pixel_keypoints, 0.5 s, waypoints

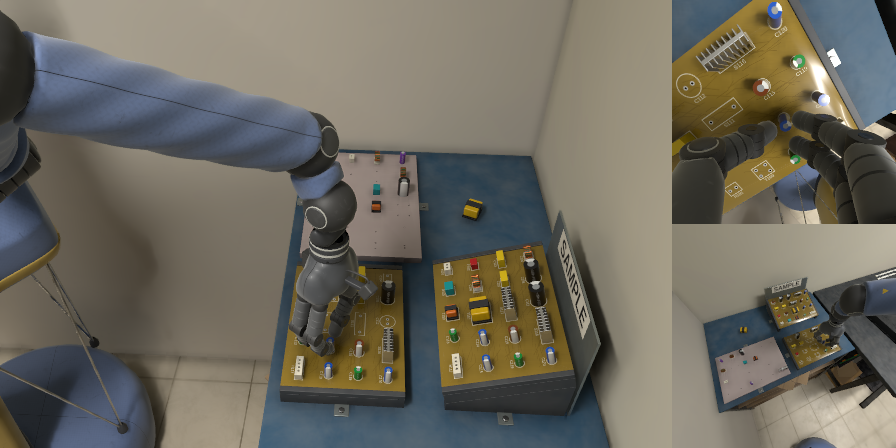R -14 181 1105, -2 79 62, -65 46 -61, 14, tips 0 -19 177, 15 18 178, -15 17 178. Base. Camera 928, 0 -74 -67

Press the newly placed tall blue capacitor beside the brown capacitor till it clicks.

R491571487497642489482662487t500501500i500500500m500500500 B500500500
